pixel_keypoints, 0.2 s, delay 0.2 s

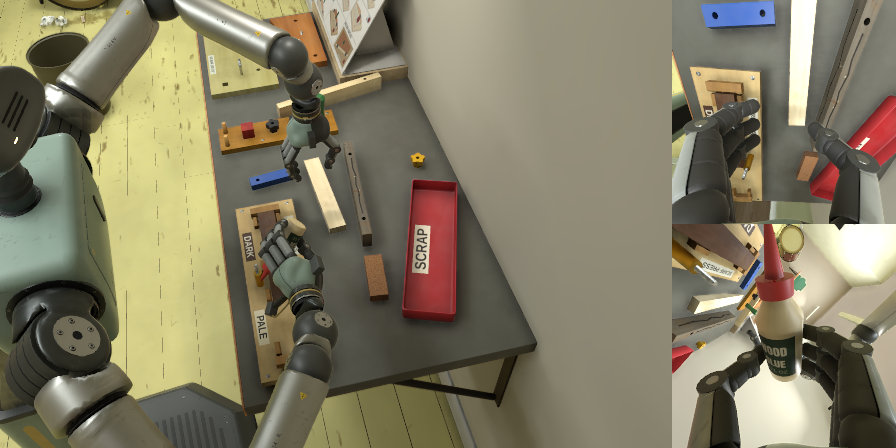R -91 29 1203, -24 -66 71, -75 -34 -57, 36, tips 0 -28 145, 23 25 146, 0 26 146, -23 26 146. L -54 -131 1400, 4 65 76, 98 -19 11, 55, tips 0 37 145, 23 -36 147, 0 -36 147, -23 -36 147. Base. Camera 1132, -5 -65 -76

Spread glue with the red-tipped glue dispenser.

R458592542451524528431529543t500518494i500492497m500491498r500491497 L471351500492408500458416500t500500500i500500500m500500500r500500500 B500500500
